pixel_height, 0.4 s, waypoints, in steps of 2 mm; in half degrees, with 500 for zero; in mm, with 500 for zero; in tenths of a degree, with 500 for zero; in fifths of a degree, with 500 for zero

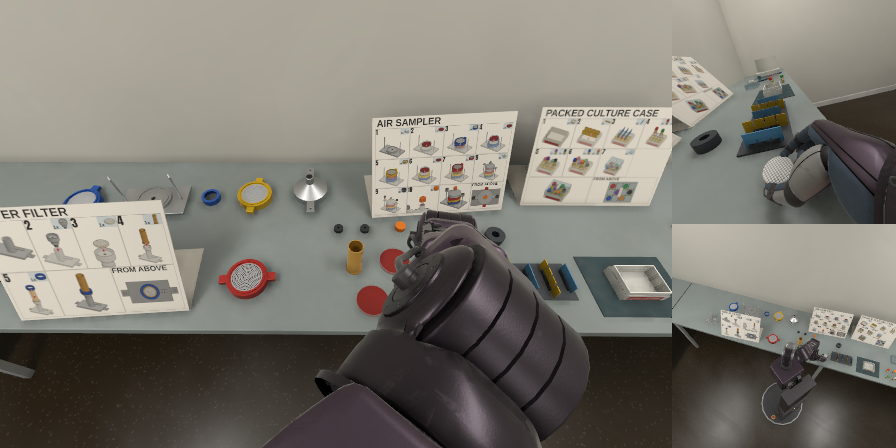R 349 768 372, 32 60 73, 92 0 -40, 22, tips 13 15 105, 13 62 105, 5 37 57, -8 34 52, -17 33 46. Base. Head -52 53. Camera 1644, 0 80 60, 100 0 0

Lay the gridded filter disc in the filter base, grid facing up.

R472281455500500500485t501512498i501489498m500500497r500500497l500501497 B500500500
